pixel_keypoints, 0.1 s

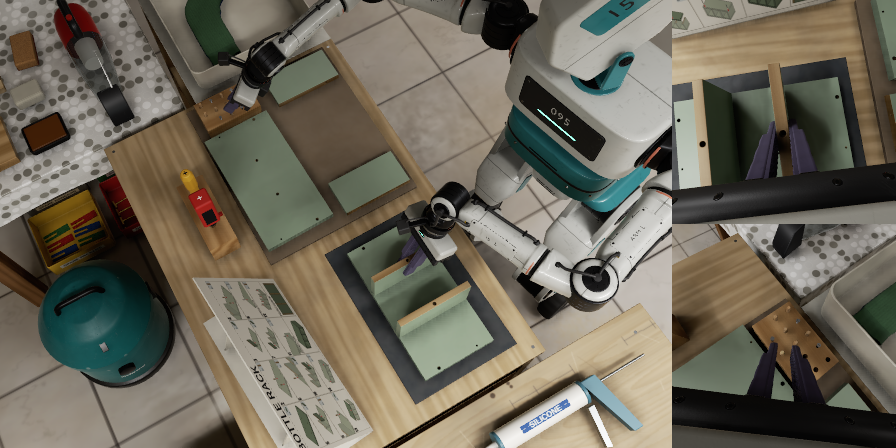R -261 -302 1806, -44 23 87, 27 -89 37, 20. L 157 92 1615, -25 53 81, -49 -79 36, 16. Base. Camera 1628, -5 -39 -92

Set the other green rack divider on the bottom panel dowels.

R411292500393330500398310500 L586525510566559508570571512 B500500500
